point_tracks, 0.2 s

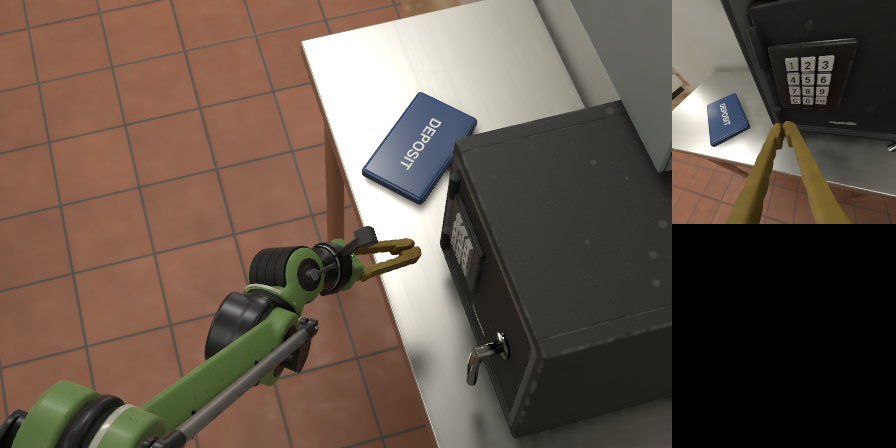R 105 41 1661, 67 -11 74, 58 70 -42, 0. Camera 2394, -1 -51 -86
0: (352.7, 261.2, 1.572)
1: (401.9, 245.7, 1.665)
2: (410.0, 255.3, 1.656)

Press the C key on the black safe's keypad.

0: (356.3, 260.8, 1.573)
1: (405.2, 245.4, 1.666)
2: (413.3, 254.9, 1.657)
